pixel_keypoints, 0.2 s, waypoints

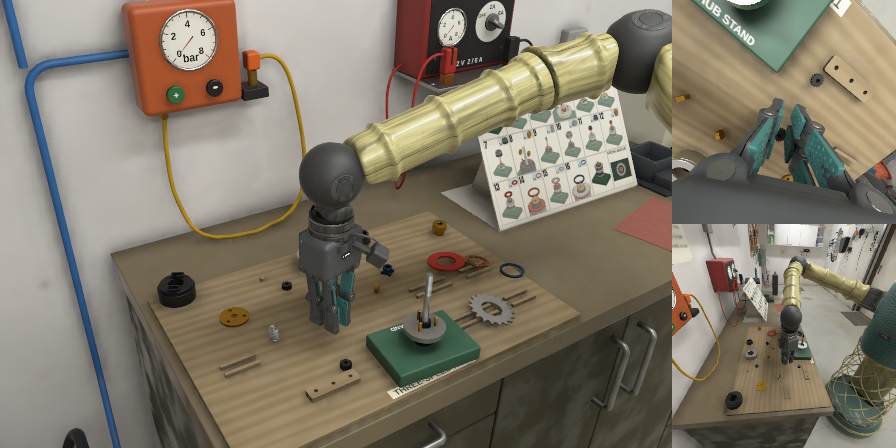R -9 135 943, -1 86 51, -65 38 -66, 13. Camera 654, 1 -86 -51

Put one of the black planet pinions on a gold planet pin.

R513496475517594475507607478
